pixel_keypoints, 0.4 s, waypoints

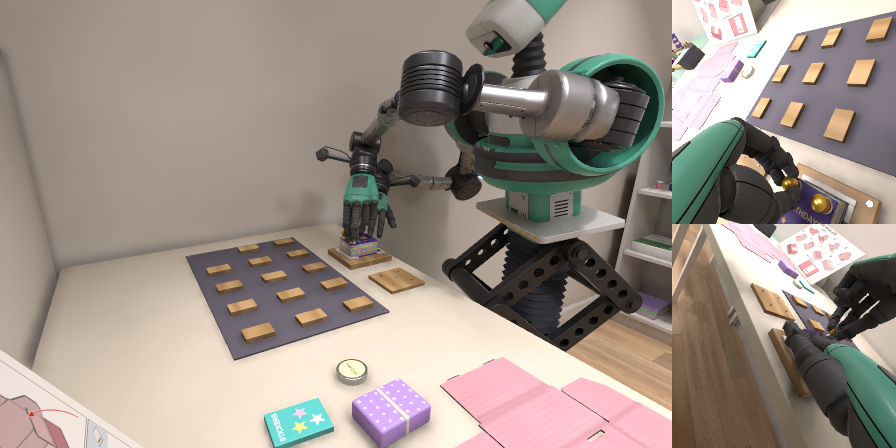R 111 44 1042, -6 100 3, -19 1 -98, 29, tips 55 104 74, 26 141 100, 4 154 102, -17 145 97, -40 124 84. L 39 23 899, 0 96 29, 15 -28 95, 7, tips 15 -37 124, 24 -58 125, 6 -59 125, -10 -43 56, -22 -42 51. Base. Camera 362, -1 -95 -31

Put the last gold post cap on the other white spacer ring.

R543459499541526497540527511t500500500i501502497m500481517r500500500l500500500 L518438496519514490512516507t501488496i499506498m500504498r500500500l500500500 B500500500
